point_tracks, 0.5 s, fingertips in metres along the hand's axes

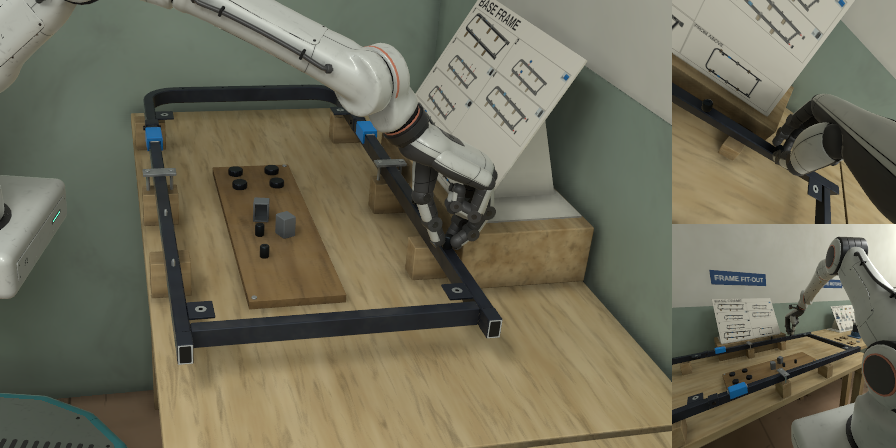R 169 14 1420, -1 89 46, 97 -9 20, 5, tips 22 52 177, 35 80 179, 9 78 178, -14 61 79, -31 59 72. Base. Camera 764, 6 -89 -45
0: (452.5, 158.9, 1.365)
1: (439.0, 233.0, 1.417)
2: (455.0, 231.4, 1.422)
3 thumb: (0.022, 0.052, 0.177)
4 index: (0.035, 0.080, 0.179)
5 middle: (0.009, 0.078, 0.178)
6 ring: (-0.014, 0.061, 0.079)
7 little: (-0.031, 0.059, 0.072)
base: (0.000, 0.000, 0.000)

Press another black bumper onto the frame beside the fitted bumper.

0: (452.5, 158.9, 1.365)
1: (434.5, 233.4, 1.416)
2: (459.4, 231.0, 1.424)
3 thumb: (0.021, 0.046, 0.177)
4 index: (0.034, 0.088, 0.178)
5 middle: (0.009, 0.087, 0.178)
6 ring: (-0.014, 0.060, 0.081)
7 little: (-0.031, 0.058, 0.074)
